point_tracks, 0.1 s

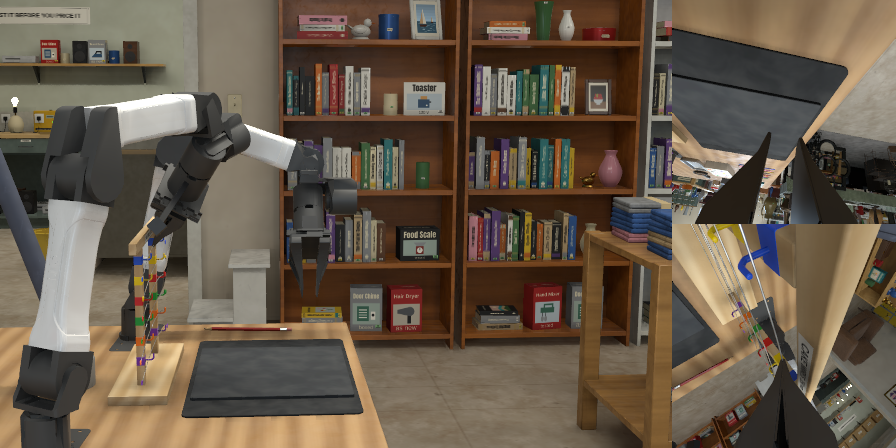R -295 27 1567, -48 62 62, -87 -44 -22, 0. L -50 126 1801, 4 90 -44, 100 -1 7, 24. Camera 1303, 0 -99 -14
0: (182.8, 192.6, 1.493)
1: (160.7, 242.1, 1.570)
2: (149.6, 236.7, 1.565)
10: (306.9, 232.6, 1.854)
11: (320.2, 289.7, 1.802)
12: (296.9, 290.0, 1.799)

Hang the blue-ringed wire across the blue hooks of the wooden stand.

0: (183.0, 196.5, 1.494)
1: (160.6, 246.0, 1.570)
2: (149.5, 240.6, 1.566)
